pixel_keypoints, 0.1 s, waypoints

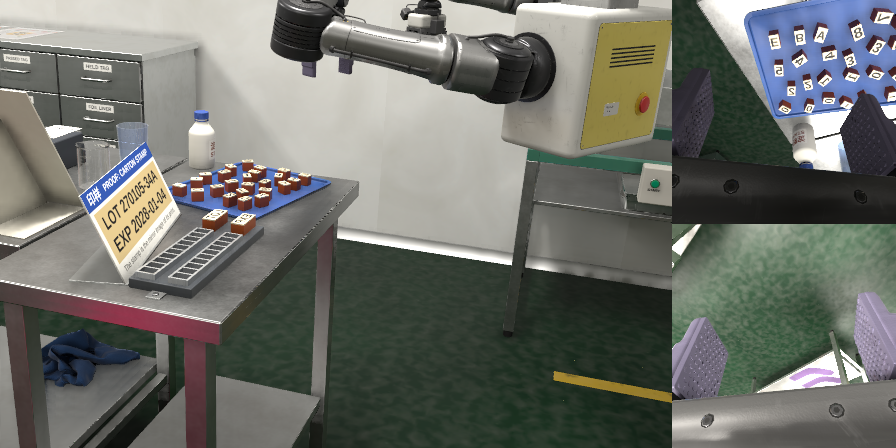R 233 -449 2032, -5 94 35, 77 -19 61, 94. L -19 -349 1733, -5 94 35, -77 19 -61, 94. Base. Camera 572, 5 -94 -35

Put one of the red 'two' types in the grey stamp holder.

R590176500571248500601244500 L493187500471271500510266500 B505504434
